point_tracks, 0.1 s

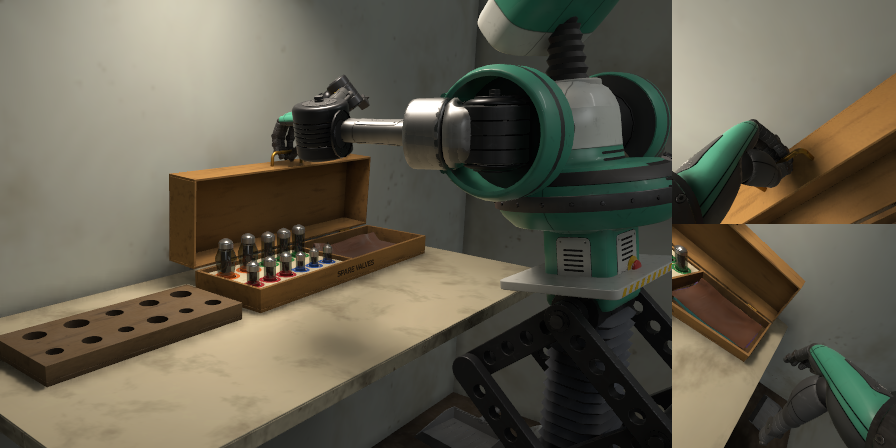R 346 -111 1636, -2 98 22, -79 -15 60, 96, tips 15 -12 123, 21 103 125, 4 106 125, -13 107 121, -28 102 104. L -105 -162 1539, -30 86 41, 72 49 -50, 0, tips 15 -43 124, 21 -52 124, 4 -49 123, -13 -50 122, -28 -56 110. Base. Camera 1209, 2 -98 -21
0: (477.6, 129.7, 1.610)
1: (495.8, 180.9, 1.602)
2: (453.3, 175.6, 1.671)
3: (0.015, -0.012, 0.123)
4: (0.021, 0.103, 0.125)
5: (0.004, 0.106, 0.125)
6: (-0.013, 0.107, 0.121)
7: (-0.028, 0.102, 0.104)
10: (304.5, 106.1, 1.489)
11: (292.8, 155.8, 1.534)
12: (287.0, 152.1, 1.544)
13: (0.015, -0.043, 0.124)
14: (0.021, -0.052, 0.124)
15: (0.004, -0.049, 0.123)
16: (-0.013, -0.050, 0.122)
17: (-0.028, -0.056, 0.110)
base: (0.000, 0.000, 0.000)

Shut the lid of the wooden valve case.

0: (477.6, 129.7, 1.610)
1: (495.9, 181.0, 1.601)
2: (453.3, 175.7, 1.671)
4: (0.021, 0.106, 0.124)
5: (0.004, 0.107, 0.125)
6: (-0.012, 0.107, 0.121)
7: (-0.028, 0.104, 0.102)
10: (309.0, 105.9, 1.481)
11: (296.7, 155.6, 1.526)
12: (290.8, 151.8, 1.536)
13: (0.017, -0.063, 0.115)
14: (0.020, -0.045, 0.121)
15: (0.004, -0.047, 0.122)
16: (-0.012, -0.047, 0.121)
17: (-0.027, -0.053, 0.108)
